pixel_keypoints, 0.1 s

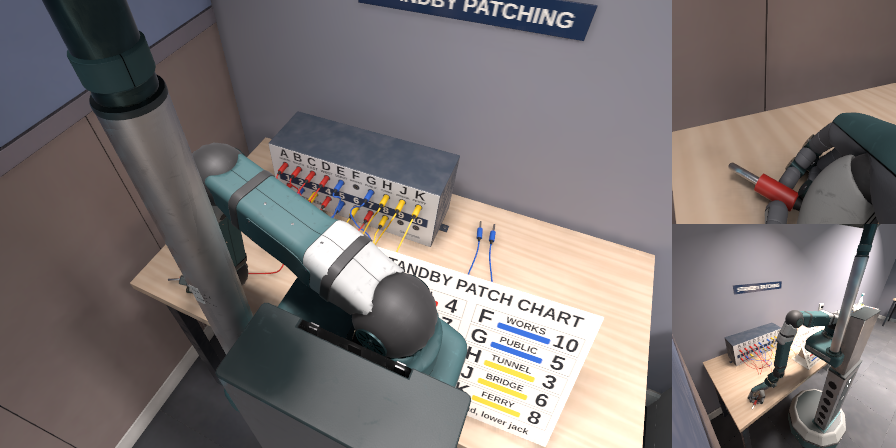R -388 150 1170, -56 62 55, -23 -75 61, 6, tips 19 30 105, 19 58 108, 6 44 74. Base. Camera 963, -5 -65 -76

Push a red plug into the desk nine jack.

R370545501352592499352576503t499498501i500497500m500500501 B500500500
